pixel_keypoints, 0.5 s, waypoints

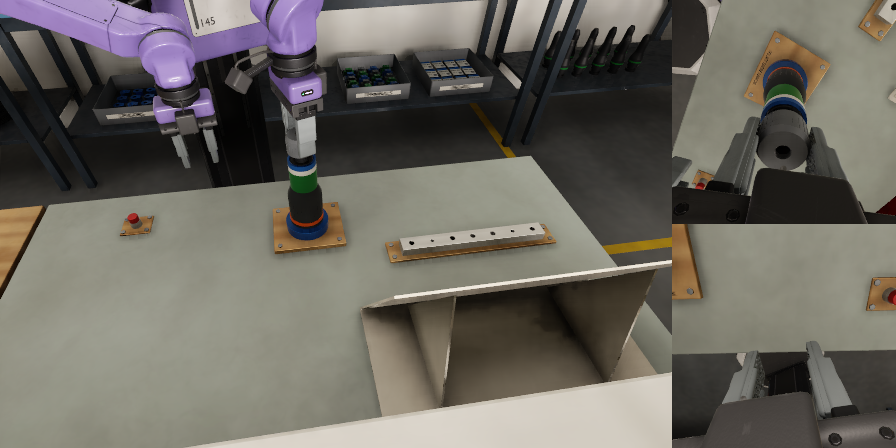R -260 -130 770, 2 69 72, -95 23 -20, 42. L -60 -140 668, 2 69 73, 44 65 -62, 45. Base. Camera 601, -2 -69 -72

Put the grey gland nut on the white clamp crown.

R346313500 L457279512470394516457369506 B500500500
